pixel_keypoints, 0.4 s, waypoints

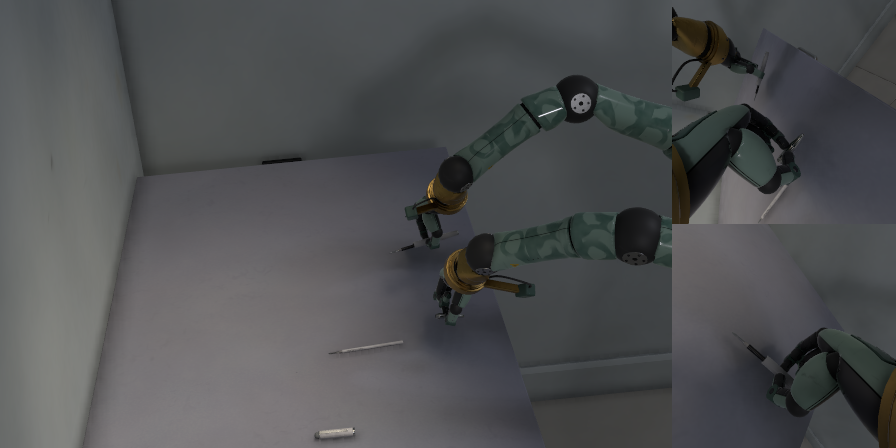R 157 35 1891, 6 87 49, -28 -45 84, 0, tips 16 30 89, 16 46 91, 6 38 53. L 164 142 1695, -22 85 48, 15 51 -84, 0, tips 14 -29 90, 15 -46 92, 5 -37 56. Camera 1022, -8 -86 -50

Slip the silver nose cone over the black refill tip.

R605425485596529479591522479t502512494i503486491m500500500 L630530472613626485607608485t500497499i500503499m500500500
